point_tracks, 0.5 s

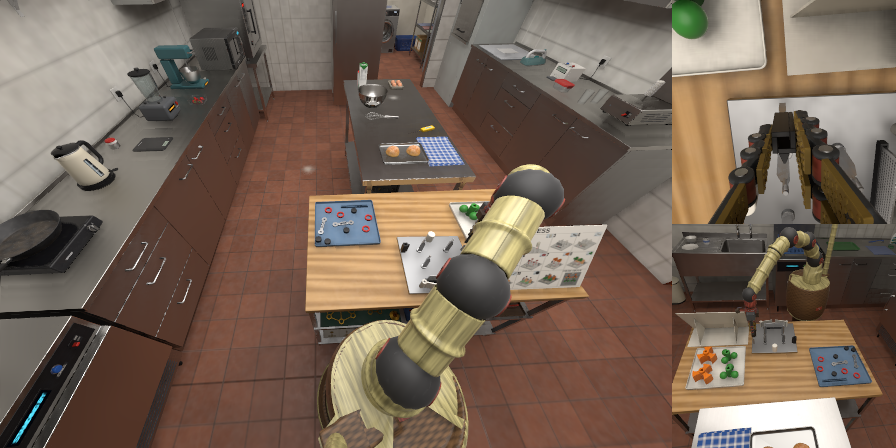R 623 54 1014, 1 63 78, 1 78 -63, 20. Base. Camera 1793, 0 -63 -78
0: (486.5, 217.7, 0.921)
1: (470.9, 231.3, 1.027)
2: (474.4, 238.5, 1.002)
base: (0.000, 0.000, 0.000)

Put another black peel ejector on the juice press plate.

0: (484.9, 219.7, 0.930)
1: (470.6, 234.6, 1.030)
2: (472.3, 238.3, 1.017)
